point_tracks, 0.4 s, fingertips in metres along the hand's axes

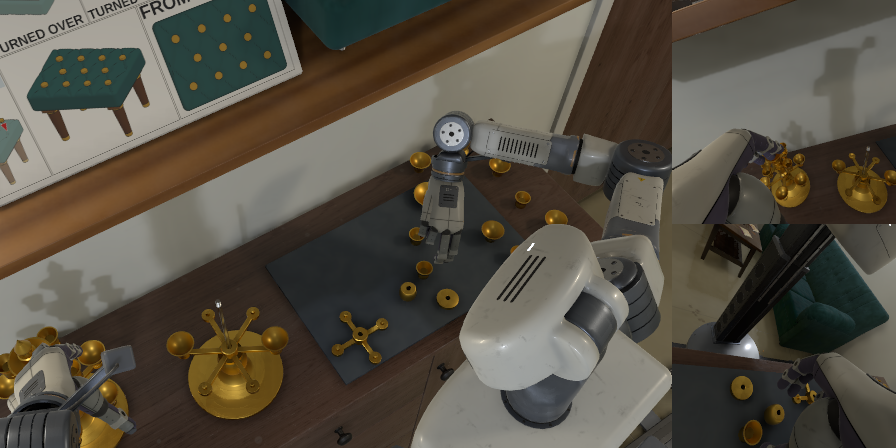R 204 33 1454, -11 59 80, -4 80 -60, 59, tips 15 9 124, 24 84 125, 6 84 125, -10 40 66, -21 39 59. L -276 191 872, 24 34 91, 68 61 -41, 96, tips 15 12 123, 21 -106 124, 4 -106 125, -13 -107 122, -28 -104 102. Base. Camera 1351, 1 -56 -83
0: (455.1, 202.0, 1.358)
1: (439.6, 223.5, 1.477)
2: (441.5, 257.1, 1.430)
3 thumb: (0.015, 0.009, 0.124)
4 index: (0.024, 0.084, 0.125)
5 middle: (0.006, 0.084, 0.125)
6 ring: (-0.010, 0.040, 0.066)
7 little: (-0.021, 0.039, 0.059)
10: (34.0, 371.5, 0.762)
11: (125.4, 423.6, 0.848)
12: (69.8, 353.8, 0.895)
13 thumb: (0.015, 0.012, 0.123)
14 index: (0.021, -0.106, 0.124)
15 middle: (0.004, -0.106, 0.125)
16 ring: (-0.013, -0.107, 0.122)
17 little: (-0.028, -0.104, 0.102)
base: (0.000, 0.000, 0.000)

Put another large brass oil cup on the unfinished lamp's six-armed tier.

0: (501.5, 182.8, 1.413)
1: (475.4, 204.8, 1.531)
2: (485.3, 237.0, 1.485)
7 little: (-0.021, 0.039, 0.060)
10: (33.6, 371.5, 0.763)
11: (125.0, 423.7, 0.848)
12: (69.4, 353.9, 0.895)
